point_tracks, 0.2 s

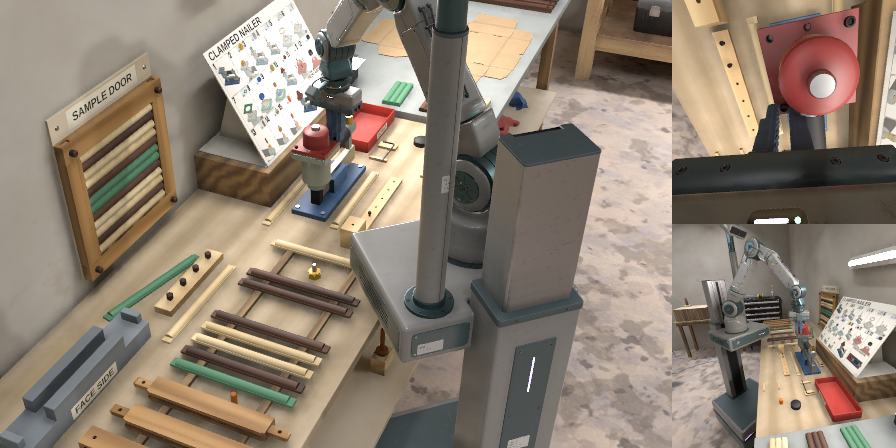R 0 -207 1948, 1 80 59, -87 -29 40, 10. Base. Camera 1179, -1 -81 -59
0: (334.7, 86.4, 1.877)
1: (340.8, 134.9, 1.942)
2: (329.4, 131.6, 1.954)
base: (0.000, 0.000, 0.000)

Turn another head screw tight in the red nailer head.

0: (335.0, 86.6, 1.876)
1: (338.5, 135.1, 1.941)
2: (332.4, 132.0, 1.953)
